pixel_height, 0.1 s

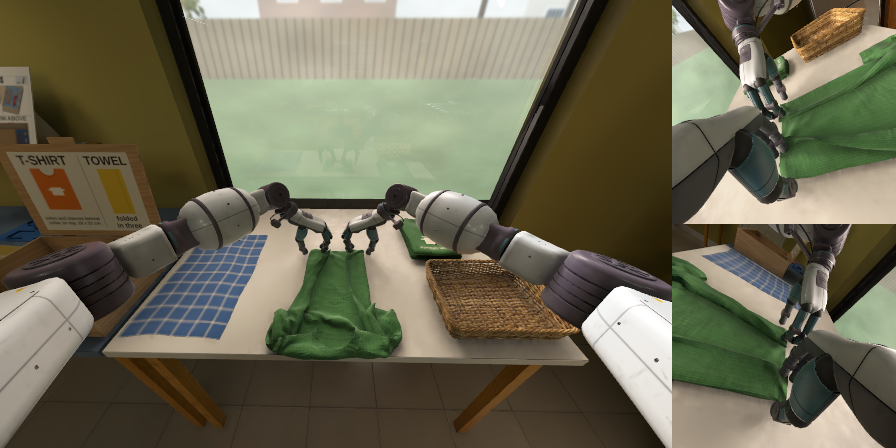R 88 553 631, -1 100 0, -96 -1 28, 46, tips 21 25 153, 30 91 155, 6 91 154. L -82 554 632, 0 100 -1, -97 0 -25, 46, tips 21 -25 153, 30 -91 155, 6 -91 154. Base. Head 0 35. Camera 581, 0 57 82, 100 0 0

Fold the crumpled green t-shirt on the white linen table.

R358249023500500500500t500500500i500500499m500500500 L313249021500500500501t500500500i500500500m500500499 B500500500
